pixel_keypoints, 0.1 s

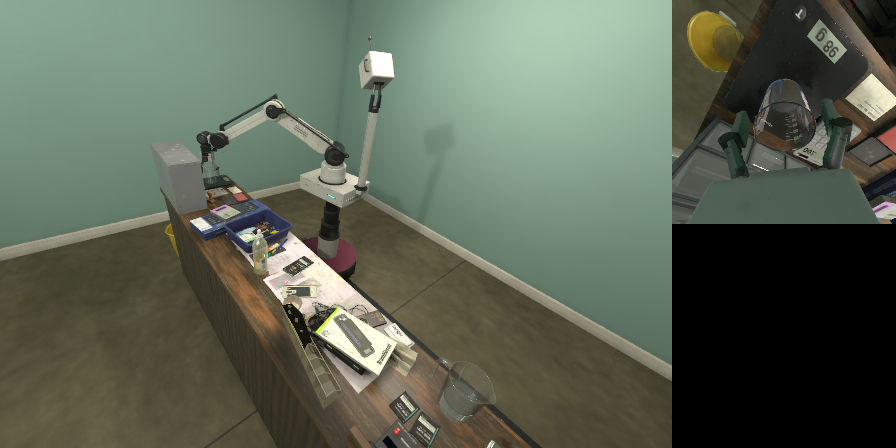R -865 -341 1921, -10 84 53, 99 11 1, 101. Base. Camera 902, 10 -84 -53

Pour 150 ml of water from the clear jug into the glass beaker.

R370390488364415489382418489 B500500500
